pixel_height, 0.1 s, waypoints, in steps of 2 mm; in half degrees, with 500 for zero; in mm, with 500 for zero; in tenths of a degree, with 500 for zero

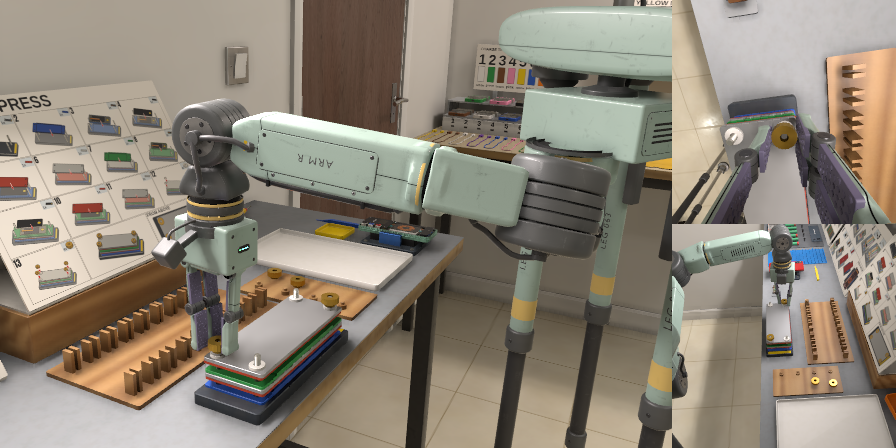R -130 368 693, 0 100 0, -82 0 57, 24. Base. Camera 1306, 1 31 95, 100 -3 0

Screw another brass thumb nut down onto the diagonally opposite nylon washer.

R218332469500536500495 B500500500
